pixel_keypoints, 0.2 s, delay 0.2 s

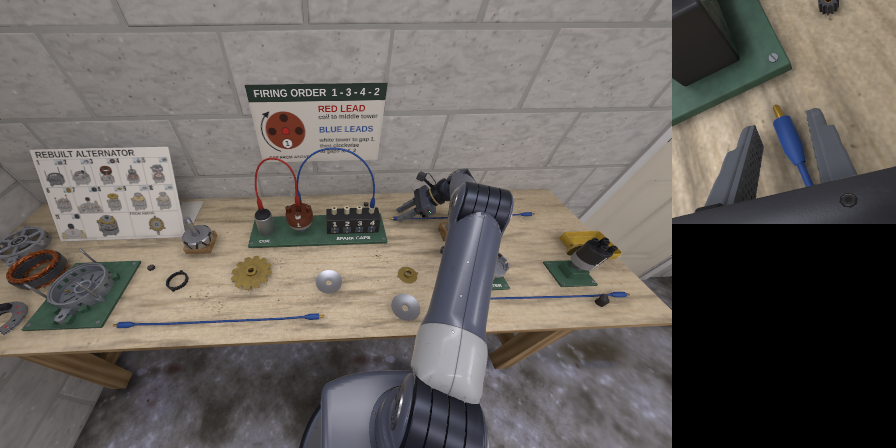R 236 -36 913, -70 42 57, 13 -71 69, 36. Base. Head -2 46. Camera 663, 0 -69 -72

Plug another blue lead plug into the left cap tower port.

R591465512562496512562480511 B500500500
